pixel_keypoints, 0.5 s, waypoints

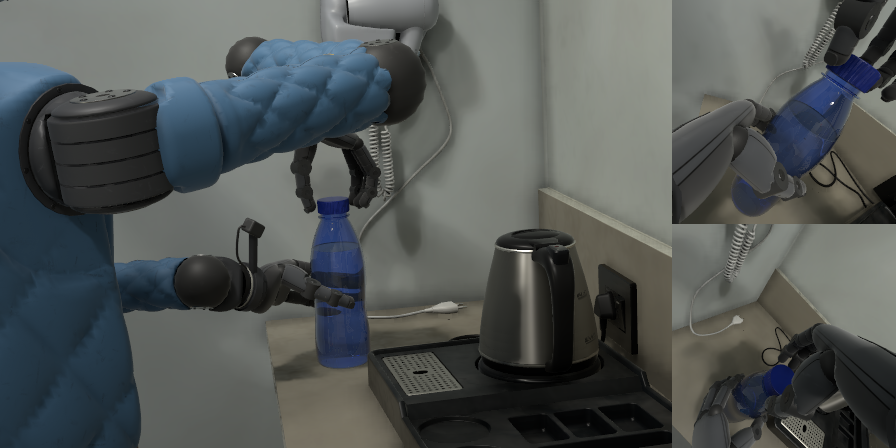R -4 -35 1514, 7 98 19, 94 -13 33, 51, tips 17 13 124, 27 80 125, 6 80 124, -16 81 121. L 8 98 1538, 95 29 12, 7 18 -98, 68, tips 17 -4 124, 27 -87 125, 6 -89 124, -16 -89 121. Camera 483, -7 -98 -19

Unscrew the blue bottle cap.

R491332500475466501516458499t500505500i499494500m500495500r500494500 L424565500506611505502593496t502461494i499521498m500512499r500506500
